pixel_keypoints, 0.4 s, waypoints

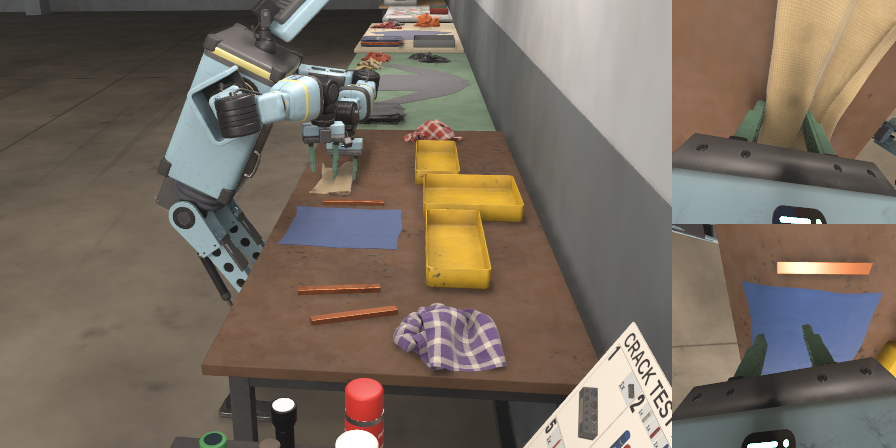R -33 -159 1928, 1 93 36, 99 -7 14, 50. L 29 -155 2252, 2 93 37, -99 -3 12, 51. Base. Camera 701, -1 -93 -37

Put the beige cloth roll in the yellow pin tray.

L509353493499407493518408494 B500500500
